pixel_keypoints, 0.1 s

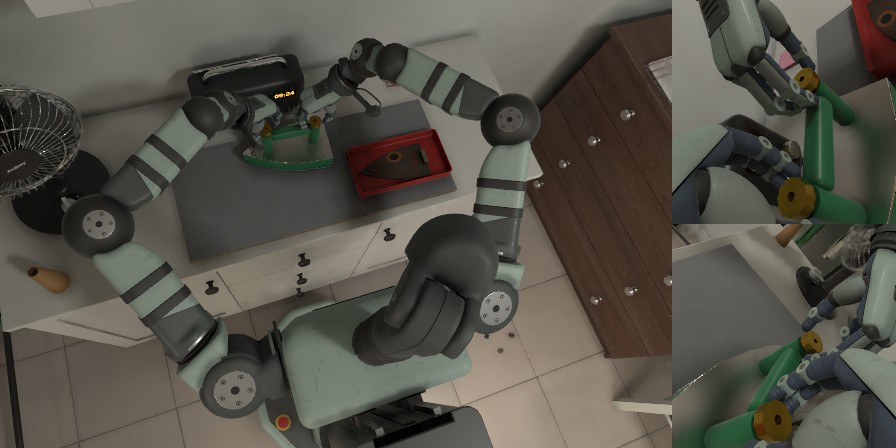R -45 -226 999, -9 32 94, -97 18 -15, 31, tips 14 18 105, 20 62 106, 5 61 105, -8 34 50. L -153 -203 979, -9 32 94, -59 74 -31, 32, tips 13 -16 104, 20 -61 106, 6 -61 105, -8 -34 54. Base. Camera 1016, 10 -32 -94

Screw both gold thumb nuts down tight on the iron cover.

R480298499486338501470354497t499500500i501500499m500499500r500500504 L425309502426371502431345501t500500500i500500500m500500500r500500501 B500500500
